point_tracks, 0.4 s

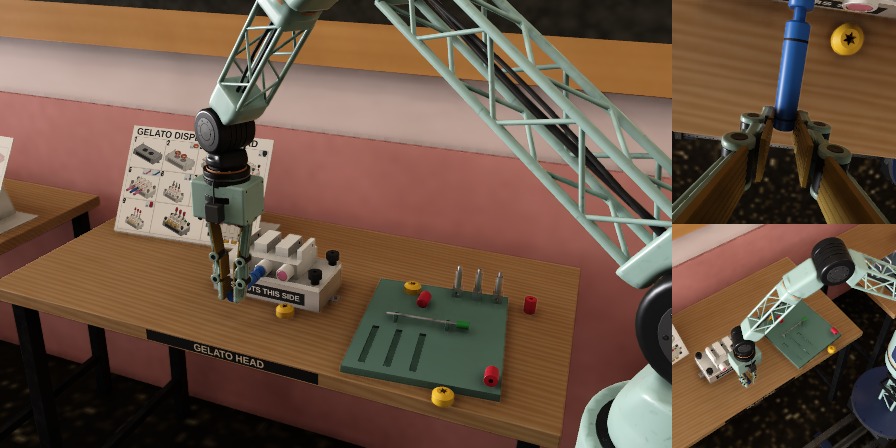R -214 132 1349, -2 92 39, 93 17 -34, 22. Base. Camera 765, 2 -92 -40
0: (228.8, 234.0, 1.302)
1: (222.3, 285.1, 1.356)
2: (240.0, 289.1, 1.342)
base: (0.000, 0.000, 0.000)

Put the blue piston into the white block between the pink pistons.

0: (231.3, 232.1, 1.310)
1: (226.8, 283.2, 1.363)
2: (240.5, 286.3, 1.352)
